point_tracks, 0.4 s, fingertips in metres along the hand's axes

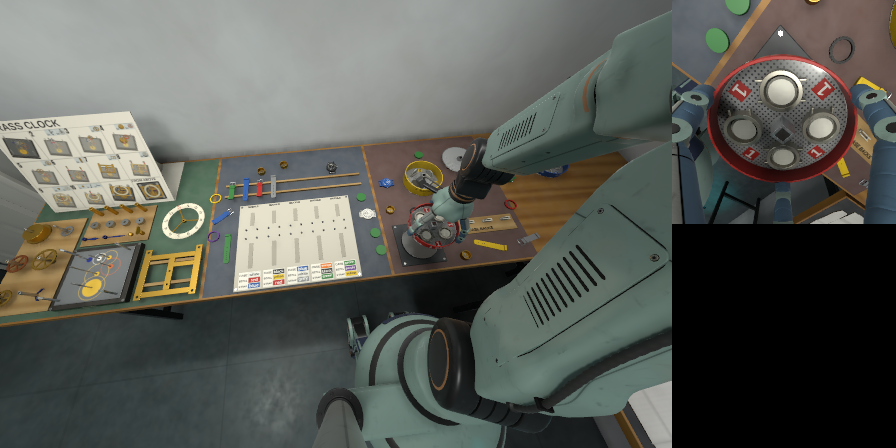R 280 -2 635, 0 44 90, 94 -31 15, 134, tips 0 -76 148, 65 36 148, -65 36 148. Base. Head -6 63. Camera 1510, 0 -46 -89
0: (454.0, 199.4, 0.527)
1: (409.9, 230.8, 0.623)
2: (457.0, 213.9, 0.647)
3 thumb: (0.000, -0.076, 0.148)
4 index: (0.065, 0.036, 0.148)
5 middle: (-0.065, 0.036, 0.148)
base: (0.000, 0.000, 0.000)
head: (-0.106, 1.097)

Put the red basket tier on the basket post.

0: (451.9, 201.9, 0.537)
1: (411.1, 231.6, 0.634)
2: (453.0, 216.5, 0.655)
3 thumb: (0.001, -0.061, 0.151)
4 index: (0.049, 0.025, 0.151)
5 middle: (-0.049, 0.025, 0.151)
